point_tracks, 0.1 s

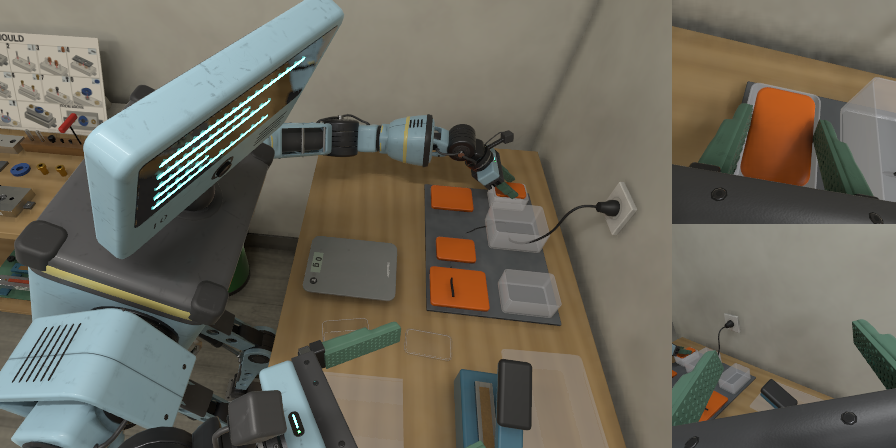R 71 135 337, 92 -24 30, 39 52 -76, 110. L 478 -103 1126, 77 49 40, -14 75 -65, 53. Base. Camera 854, 0 -65 -76
0: (280.3, 447.9, 0.301)
1: (383.6, 330.7, 0.386)
2: (472.5, 465.1, 0.288)
10: (482.3, 160.9, 1.077)
11: (511.8, 194.5, 1.102)
12: (508.2, 176.1, 1.149)
base: (0.000, 0.000, 0.000)

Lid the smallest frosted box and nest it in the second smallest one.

0: (280.3, 448.0, 0.301)
1: (383.6, 330.8, 0.386)
2: (472.5, 465.1, 0.288)
10: (482.3, 160.9, 1.077)
11: (512.2, 196.5, 1.097)
12: (507.8, 174.3, 1.154)
